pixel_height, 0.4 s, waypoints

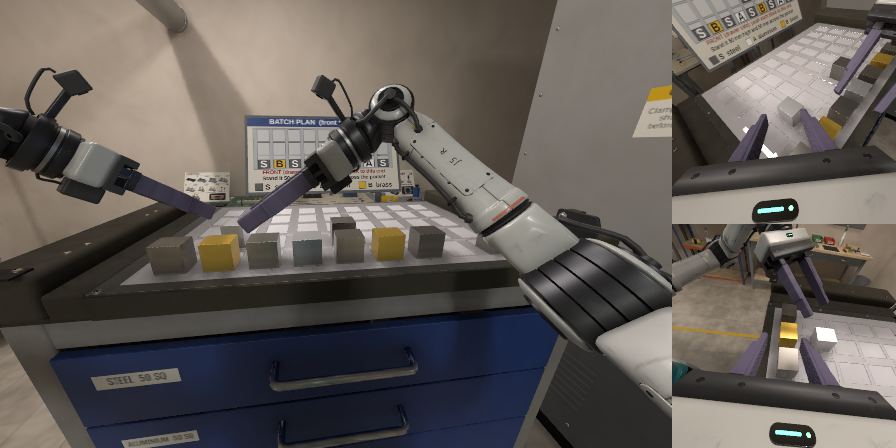R -129 106 350, -82 57 -7, -8 0 100, 60. L -258 109 407, 46 58 68, 83 0 -56, 60. Base. Head 2 19. Camera 448, 0 33 95, 100 0 0

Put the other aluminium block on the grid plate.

R302239345500543500500 L217208331500449500500 B500500500 E500500
